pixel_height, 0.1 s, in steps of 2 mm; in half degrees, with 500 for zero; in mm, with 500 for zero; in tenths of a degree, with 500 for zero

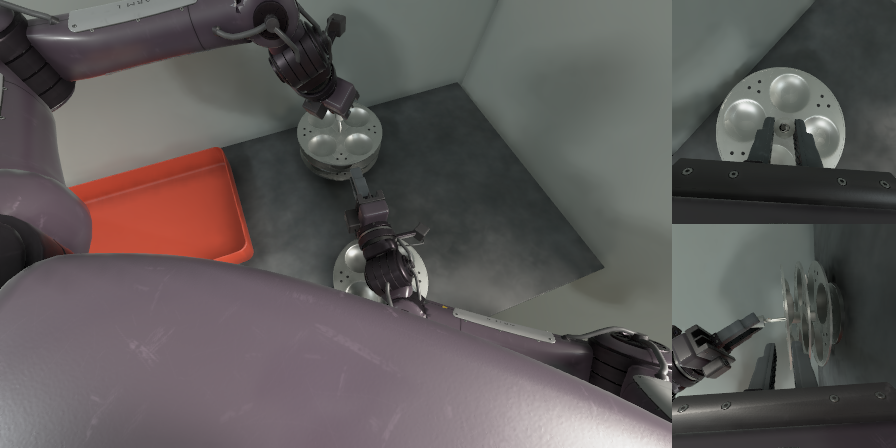R 41 511 352, -24 3 97, 0 100 -3, 17. L 6 456 482, 28 87 41, 83 0 -56, 21. Base. Camera 1368, 0 90 44, 100 0 0

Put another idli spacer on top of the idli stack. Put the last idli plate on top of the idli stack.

L338111453500500500479 B500500500
